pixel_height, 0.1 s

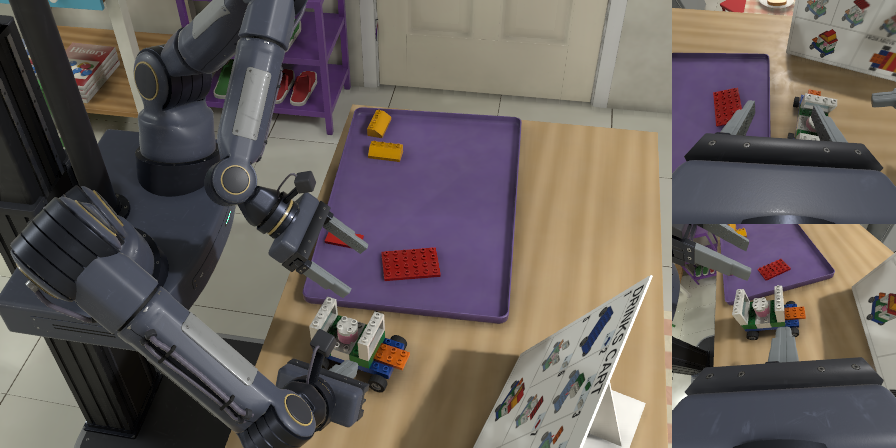R -51 980 693, 34 57 75, 91 0 -42, 0. L -45 958 868, 75 62 -23, -30 1 -95, 82. Base. Camera 1093, -5 71 71, 100 7 0

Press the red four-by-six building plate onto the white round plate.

R325370118500498500500 L369250126500487498500 B500500500
